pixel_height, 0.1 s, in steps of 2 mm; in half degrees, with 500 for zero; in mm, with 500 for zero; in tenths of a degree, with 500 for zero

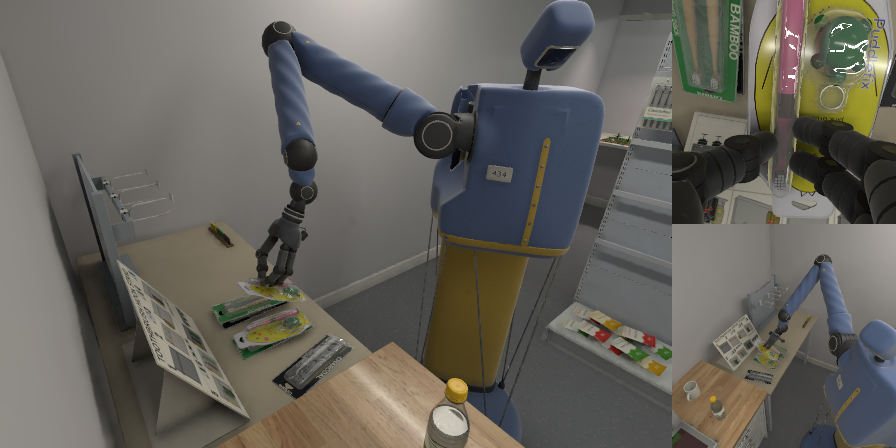R -183 580 868, -39 87 -31, 68 4 -73, 9, tips 0 -16 176, 15 16 178, -15 15 178. Base. Camera 1582, 1 43 90, 100 -2 0

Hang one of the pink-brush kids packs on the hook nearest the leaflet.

R255265508489501513491t500518492i500486494m500486495 B500500500
